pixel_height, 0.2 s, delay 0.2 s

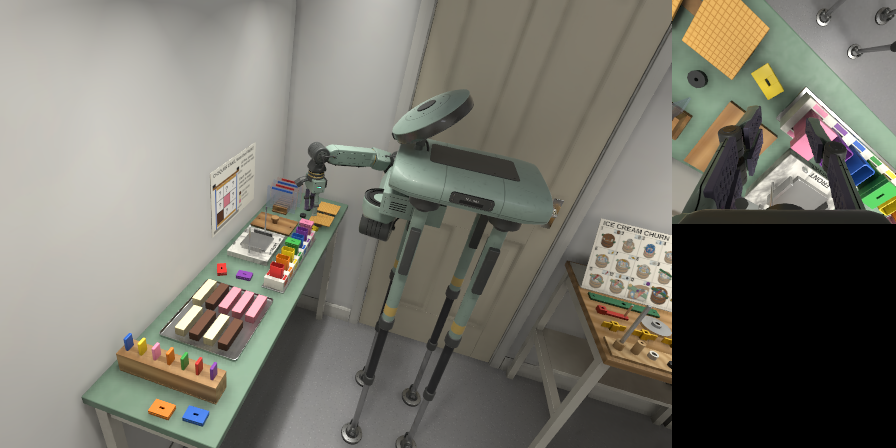R 15 810 1395, 0 100 0, 43 0 -90, 46. Base. Camera 947, 8 53 85, 99 -14 0

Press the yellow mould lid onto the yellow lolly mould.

R313212099500467500500 B500500500
